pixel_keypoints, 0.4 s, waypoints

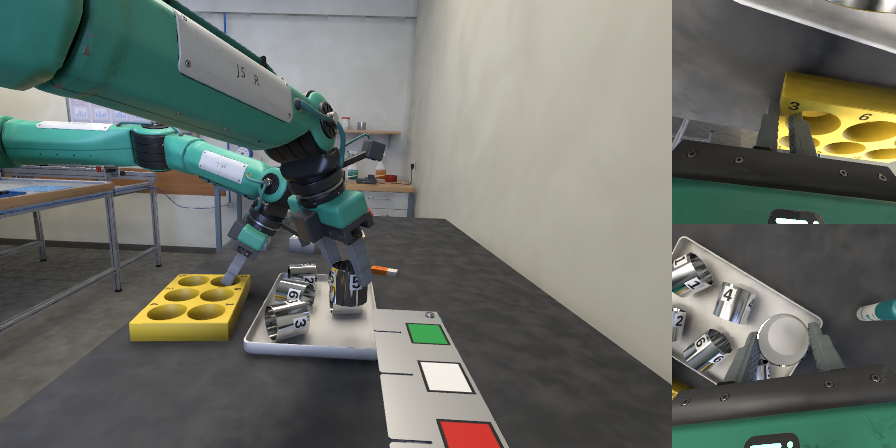R 19 64 499, 31 84 45, 62 18 -76, 52. L -212 106 702, -53 84 15, 6 21 -98, 12. Camera 285, 4 -98 -21

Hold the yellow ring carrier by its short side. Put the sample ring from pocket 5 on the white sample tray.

R484500526498593515525614532 L423503500393580508395575492
